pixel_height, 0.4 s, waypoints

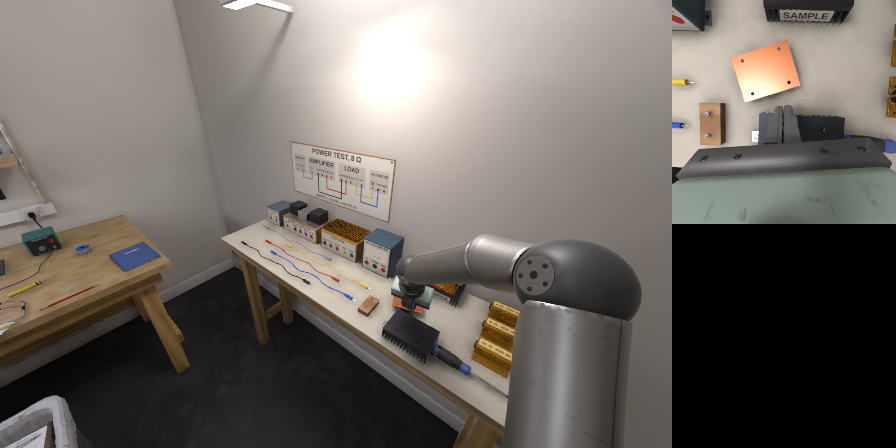R 240 600 577, 23 91 36, 84 0 -54, 0. Base. Camera 684, 0 47 88, 100 0 0

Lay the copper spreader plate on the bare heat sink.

R411298082500492500553 B500500500
